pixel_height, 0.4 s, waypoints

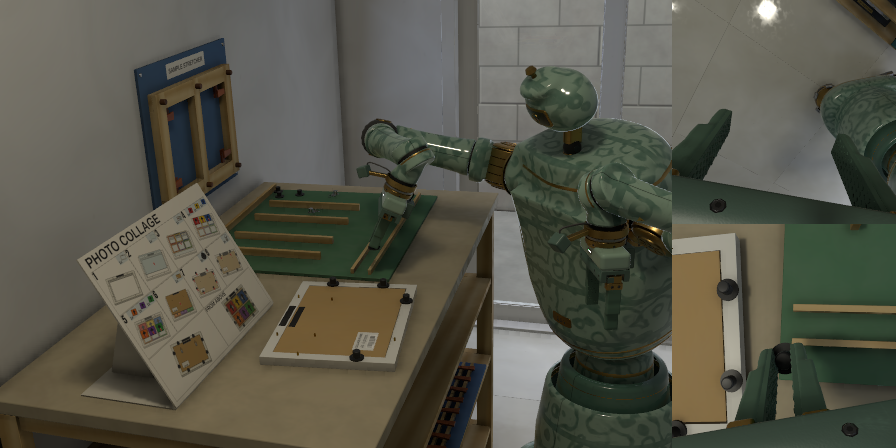R 46 697 1775, -42 91 3, 5 -1 100, 13. L 405 660 1311, -1 100 0, -4 0 100, 86. Base. Camera 791, -2 35 94, 100 6 0

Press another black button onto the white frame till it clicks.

R382263093499451500487 L600308131500500500500 B500500500
